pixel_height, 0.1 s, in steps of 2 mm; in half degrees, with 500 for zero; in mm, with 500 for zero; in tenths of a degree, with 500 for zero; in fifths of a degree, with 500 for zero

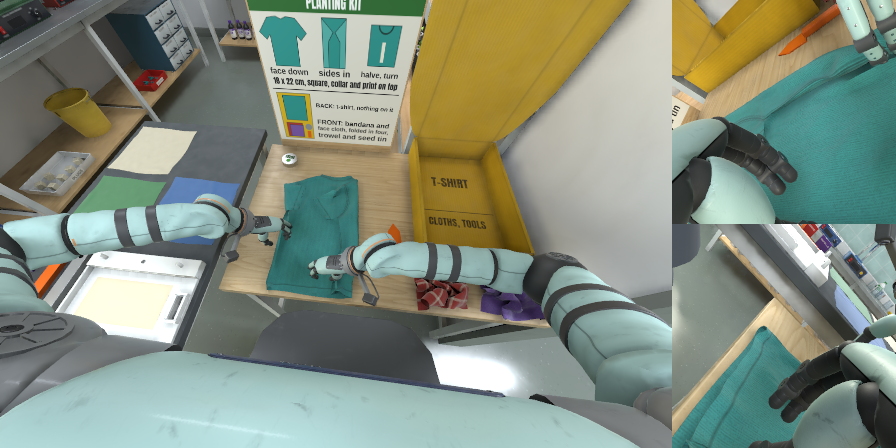R -34 584 188, -14 99 3, -97 -14 18, 26, tips 13 20 104, 18 59 105, 3 59 105. L -163 565 286, 2 100 1, -88 2 -47, 32, tips 12 -17 104, 17 -62 105, 4 -62 105. Base. Head 7 55. Camera 1416, -1 86 51, 100 1 0

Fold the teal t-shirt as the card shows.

R322274419499500498501t500499500i500500500m500501499 L279226428500500500501t500500500i500500500m500500500
